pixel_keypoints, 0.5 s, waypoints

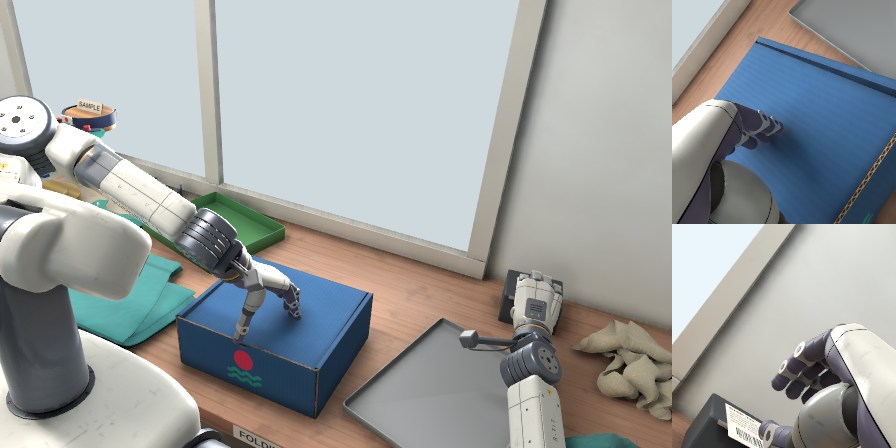R 364 143 1037, 24 9 97, 22 -97 4, 27, tips 15 26 124, 21 68 125, 4 68 125, -12 69 121, -28 71 109. L -119 176 935, -7 89 45, -76 24 -60, 96, tips 15 12 123, 21 -106 124, 4 -107 125, -13 -107 121, -28 -103 103. Camera 739, 6 -87 -48

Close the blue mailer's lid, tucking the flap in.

R699620497692627498696596496t500500500i500499500m500500500r500499500l500500500 L433561501403666500458632501t500500500i500500500m500500500r500500500l500499500
